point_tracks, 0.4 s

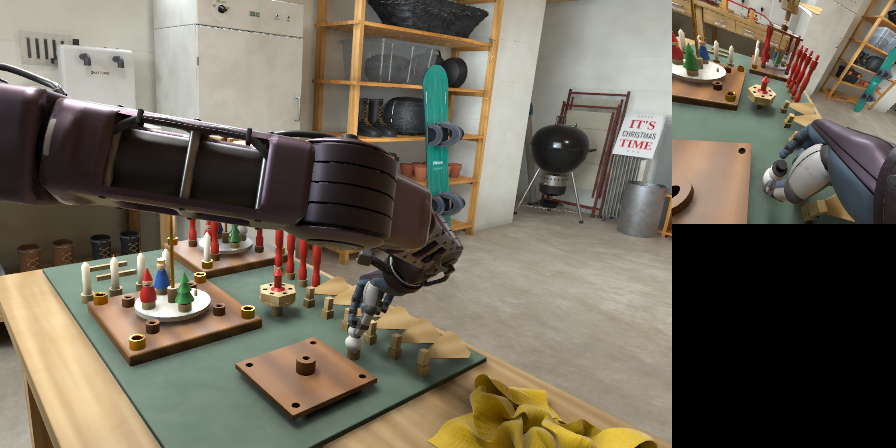R 31 155 783, -39 90 19, -17 -27 95, 19, tips 12 17 105, 13 62 106, 5 36 62, -8 34 55, -18 33 50. Base. Camera 422, 6 -96 -26
0: (386.0, 254.0, 0.760)
1: (357.4, 328.3, 0.764)
2: (352.2, 316.7, 0.802)
3: (0.012, 0.017, 0.105)
4: (0.013, 0.062, 0.106)
5: (0.005, 0.036, 0.062)
6: (-0.008, 0.034, 0.055)
7: (-0.018, 0.033, 0.050)
base: (0.000, 0.000, 0.000)

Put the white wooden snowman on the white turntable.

0: (385.6, 260.7, 0.763)
1: (356.9, 334.6, 0.768)
2: (351.9, 322.8, 0.805)
7: (-0.017, 0.033, 0.050)
